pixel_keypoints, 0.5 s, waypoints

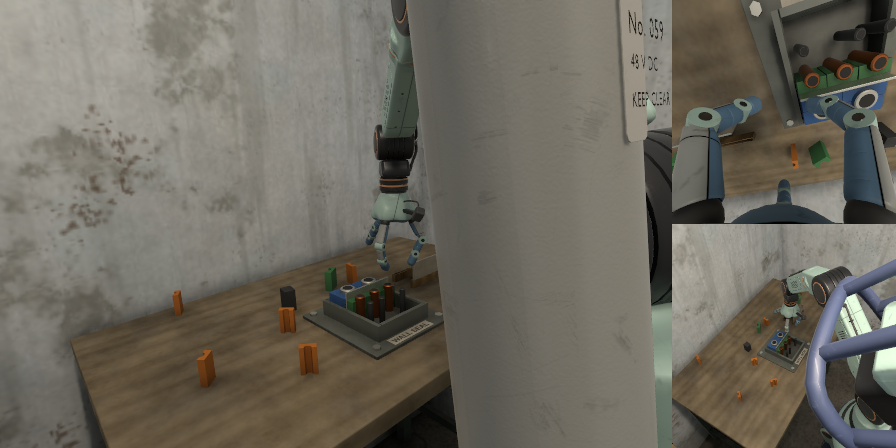R 127 77 888, 4 97 22, -99 1 11, 106, tips 0 -36 147, 31 18 147, -96 56 128. Base. Camera 397, -6 -97 -24

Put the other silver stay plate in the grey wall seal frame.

R596460580620542537576528618t500500500i501501500m499501498
